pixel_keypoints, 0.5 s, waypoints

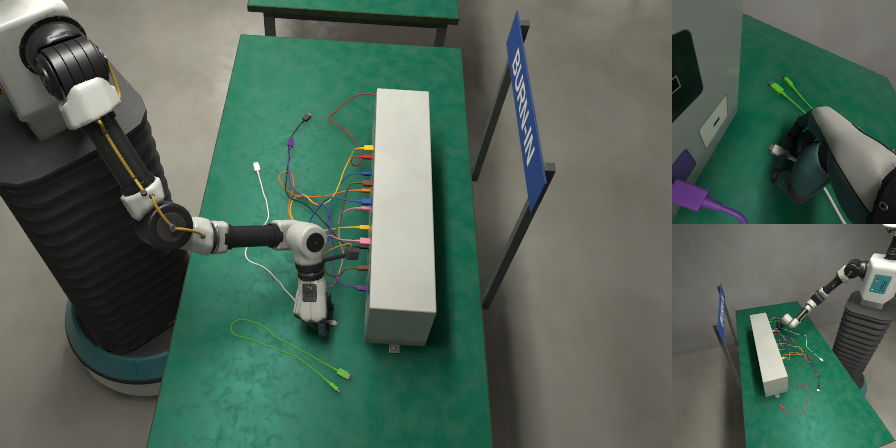R -18 235 1483, 26 60 76, -17 80 -57, 2, tips 19 34 106, 19 57 108, 7 45 63, -10 43 55, -22 42 50. Base. Camera 1344, 3 -57 -82

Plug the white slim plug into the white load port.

R477606493492641493491649495t500517489i505480486m500500500r500500500l500500500 B500500500
